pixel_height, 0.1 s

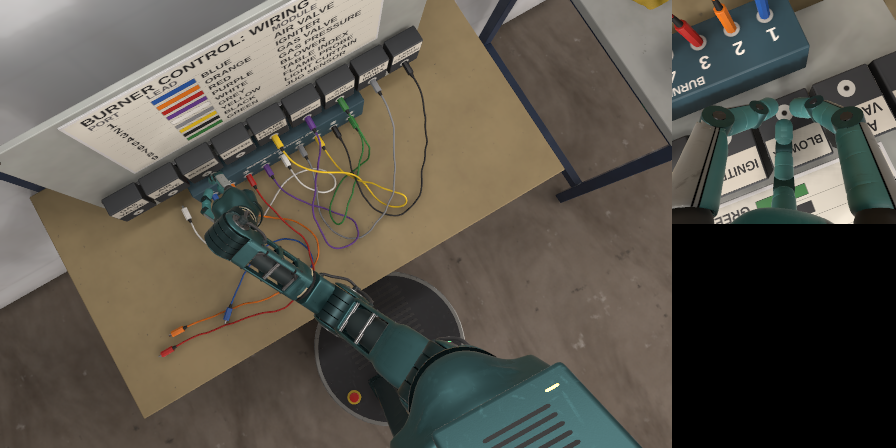R -259 1098 217, -54 64 54, -76 -65 2, 14, tips 0 -16 153, 13 8 152, -13 8 152. Base. Camera 1281, 0 99 13, 100 0 0

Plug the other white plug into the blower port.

R213193163505499520510t500495500i504503500m496503500 B500500500
